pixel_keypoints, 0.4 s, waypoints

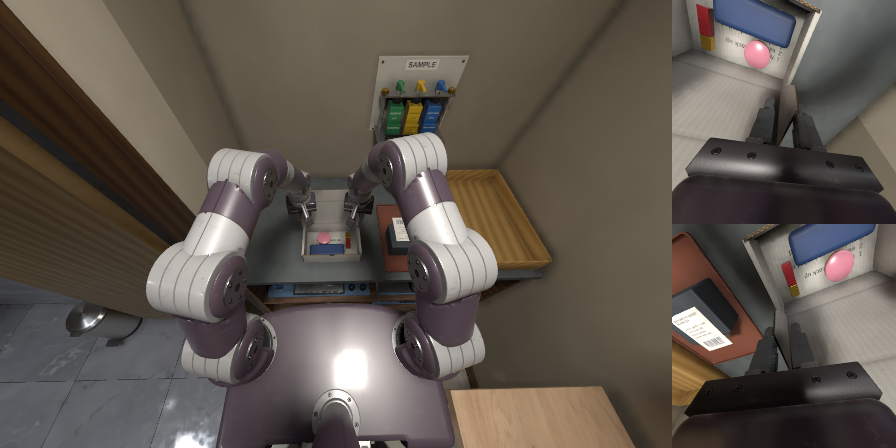R 79 -32 835, 4 38 92, -99 -14 9, 22. L -120 -31 835, -5 40 92, -98 14 -11, 29. Base. Camera 1710, 0 -55 -83

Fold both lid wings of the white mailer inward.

R529459489538485487515481492 L457460493450487492473482497 B500500500
